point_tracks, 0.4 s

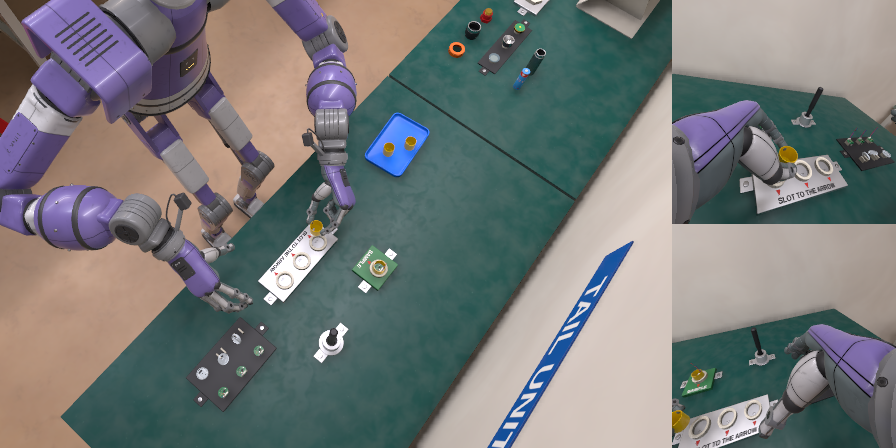R -194 99 981, 54 12 83, 34 88 -34, 96, tips 15 -12 123, 21 106 124, 4 106 125, -13 107 122. L -40 1 1111, -54 77 36, -75 -62 21, 12, tips 15 -28 124, 15 -66 125, 7 -44 63, -10 -42 56. Base. Camera 1128, 5 -37 -93
0: (188.7, 271.3, 0.881)
1: (228.7, 247.1, 1.000)
2: (244.6, 300.8, 0.961)
3: (0.015, -0.012, 0.123)
4: (0.021, 0.106, 0.124)
5: (0.004, 0.106, 0.125)
6: (-0.013, 0.107, 0.122)
10: (346.1, 180.9, 1.068)
11: (311.6, 219.2, 1.114)
12: (322.3, 228.2, 1.107)
13: (0.015, -0.028, 0.124)
14: (0.015, -0.066, 0.125)
15: (0.007, -0.044, 0.063)
16: (-0.010, -0.042, 0.056)
base: (0.000, 0.000, 0.000)

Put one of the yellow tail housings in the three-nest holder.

0: (188.7, 271.4, 0.881)
1: (228.7, 247.1, 1.000)
2: (244.6, 300.8, 0.961)
10: (329.4, 232.0, 1.039)
11: (288.8, 257.8, 1.094)
12: (292.7, 265.7, 1.088)
13: (0.016, -0.038, 0.122)
14: (0.016, -0.056, 0.123)
